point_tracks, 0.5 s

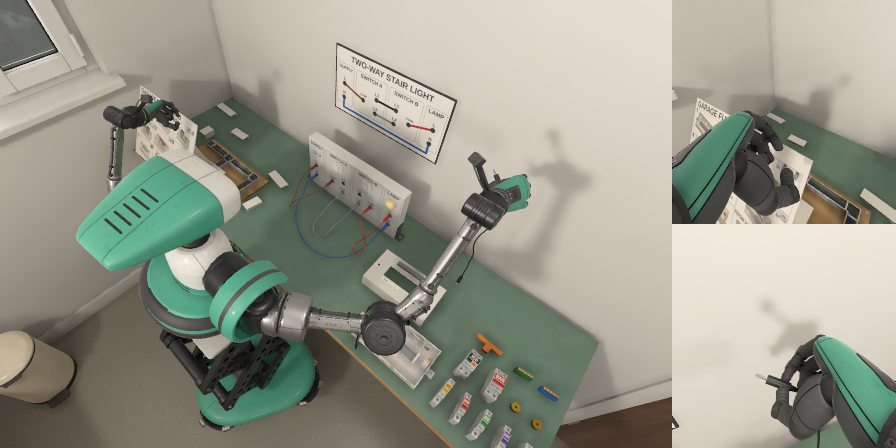R 405 -100 880, 9 -17 98, 96 -26 -14, 1, tips 18 34 106, 19 55 108, 7 45 63, -10 43 56, -22 42 51. L -550 -363 1251, 56 27 79, 21 87 -44, 13, tips 17 -27 106, 17 -67 107, 7 -43 74, -10 -40 66, -22 -39 60. Base. Camera 1146, 2 -59 -80
0: (518.1, 186.1, 0.763)
1: (493.8, 184.0, 0.882)
2: (502.4, 181.6, 0.879)
3: (0.018, 0.034, 0.106)
4: (0.019, 0.055, 0.108)
5: (0.007, 0.045, 0.063)
6: (-0.010, 0.043, 0.056)
7: (-0.022, 0.042, 0.051)
10: (146.0, 102.0, 1.156)
11: (179.3, 123.7, 1.243)
12: (179.2, 116.7, 1.258)
13: (0.017, -0.027, 0.106)
14: (0.017, -0.067, 0.107)
15: (0.007, -0.043, 0.074)
16: (-0.010, -0.040, 0.066)
17: (-0.022, -0.039, 0.060)
base: (0.000, 0.000, 0.000)

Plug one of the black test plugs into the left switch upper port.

0: (518.2, 186.1, 0.763)
1: (494.1, 184.0, 0.882)
2: (502.3, 181.7, 0.879)
3: (0.018, 0.039, 0.104)
4: (0.019, 0.050, 0.105)
6: (-0.010, 0.043, 0.055)
7: (-0.021, 0.042, 0.051)
10: (146.0, 102.0, 1.156)
11: (179.2, 123.7, 1.243)
12: (179.1, 116.7, 1.258)
14: (0.017, -0.068, 0.107)
17: (-0.021, -0.039, 0.060)
